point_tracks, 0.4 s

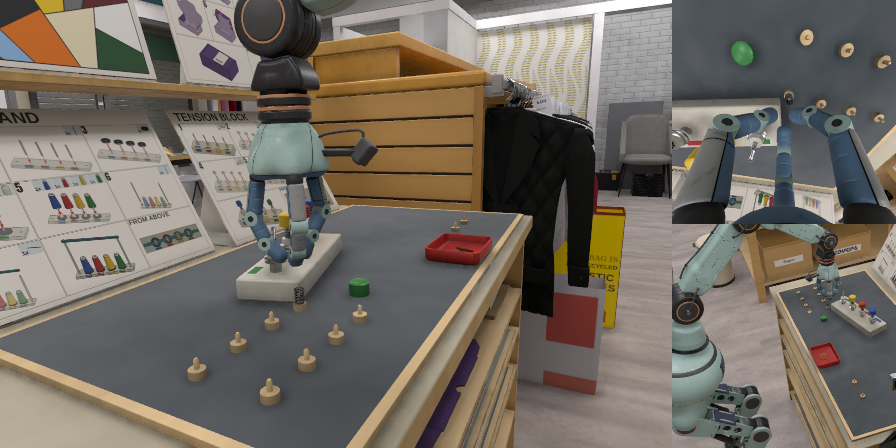R -51 32 535, 4 98 22, -70 18 -69, 16, tips 0 -17 146, 14 8 146, -13 8 146. Base. Camera 221, -4 -98 -21
0: (285.8, 147.9, 0.510)
1: (303.2, 246.9, 0.548)
2: (279.9, 253.6, 0.523)
3: (0.000, -0.017, 0.146)
4: (0.014, 0.008, 0.146)
5: (-0.013, 0.008, 0.146)
base: (0.000, 0.000, 0.000)

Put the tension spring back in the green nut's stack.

0: (291.2, 165.1, 0.505)
1: (308.8, 263.3, 0.545)
2: (284.4, 271.7, 0.517)
3: (0.000, -0.017, 0.147)
4: (0.016, 0.008, 0.146)
5: (-0.015, 0.009, 0.146)
